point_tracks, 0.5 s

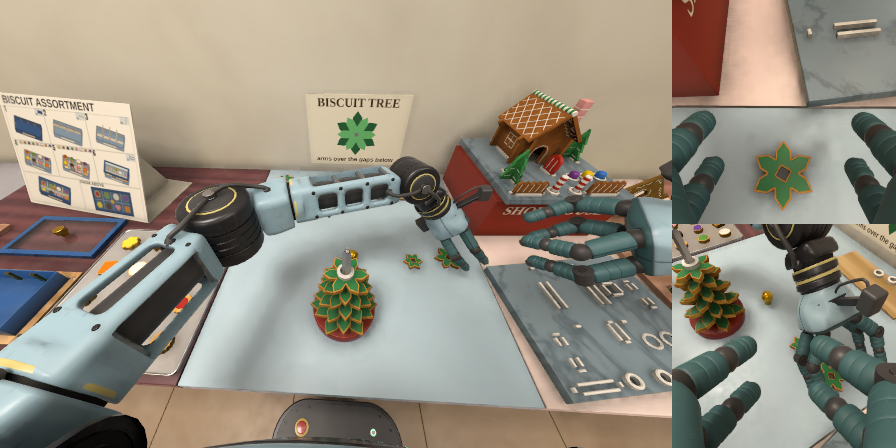R 280 20 311, -67 9 74, 54 -62 57, 35, tips 19 -26 131, 19 25 131, -19 26 131, -19 -25 131. L 283 38 493, 69 52 50, -5 73 -68, 91, tips 19 53 131, 19 -54 131, -19 -53 132, -19 54 132. Base. Head 3 47. Camera 459, 0 -68 -73
0: (697.9, 232.2, 0.222)
1: (536.2, 251.1, 0.295)
2: (537.3, 225.3, 0.327)
3: (0.019, -0.026, 0.131)
4: (0.019, 0.025, 0.131)
5: (-0.019, 0.026, 0.131)
6: (-0.019, -0.025, 0.131)
10: (438.3, 210.9, 0.433)
11: (472.6, 262.0, 0.455)
12: (455.5, 222.0, 0.531)
13: (0.019, 0.053, 0.131)
14: (0.019, -0.054, 0.131)
15: (-0.019, -0.053, 0.132)
16: (-0.019, 0.054, 0.132)
base: (0.000, 0.000, 0.000)
head: (0.052, 0.820)

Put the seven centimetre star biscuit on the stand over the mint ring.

0: (697.9, 232.2, 0.222)
1: (536.1, 251.2, 0.295)
2: (537.3, 225.2, 0.327)
4: (0.019, 0.026, 0.131)
5: (-0.019, 0.025, 0.131)
10: (435.6, 216.6, 0.445)
11: (466.3, 259.2, 0.479)
12: (455.0, 231.9, 0.532)
13: (0.019, 0.036, 0.131)
14: (0.019, -0.036, 0.131)
15: (-0.019, -0.036, 0.131)
16: (-0.019, 0.036, 0.131)
head: (0.055, 0.820)
